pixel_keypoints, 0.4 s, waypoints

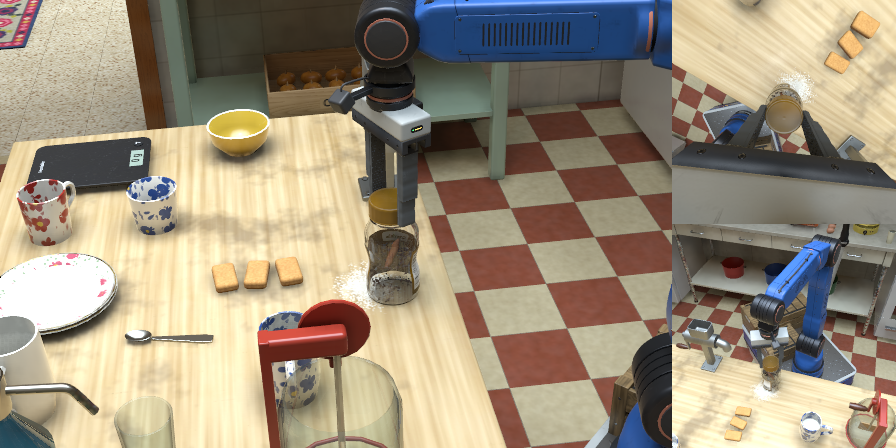R 81 -27 1494, 5 84 54, -51 -45 74, 64. Camera 946, -5 -84 -54

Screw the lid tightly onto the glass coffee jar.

R552361500575496494534446507
